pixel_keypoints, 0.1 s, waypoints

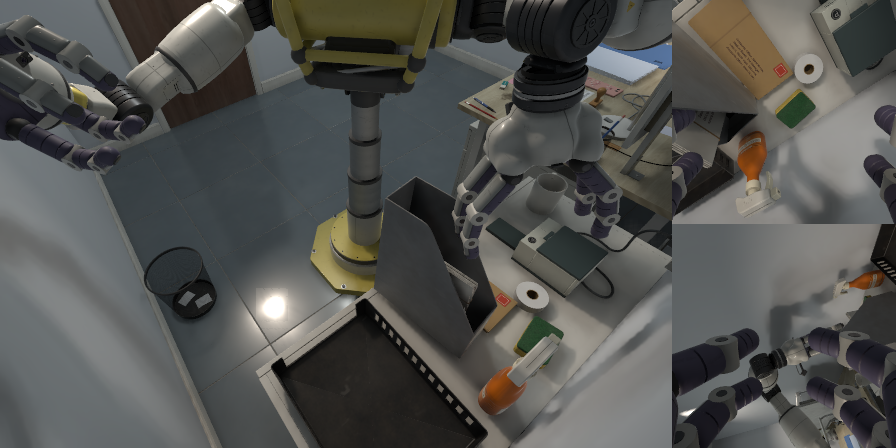R -300 -136 451, 94 31 -13, -3 47 88, 50, tips 29 -38 234, 29 38 235, -29 38 235, -29 -37 235. L 342 5 632, 24 74 63, 97 -18 -15, 187, tips 30 107 234, 29 -106 235, -29 -105 234, -29 105 235. Camera 796, -6 -65 -76

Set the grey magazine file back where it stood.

R188303500248306496281370505t500499500i500500500m500499500r500500500 L655407652713477599606485660t500498500i500501499m500499500r500500500
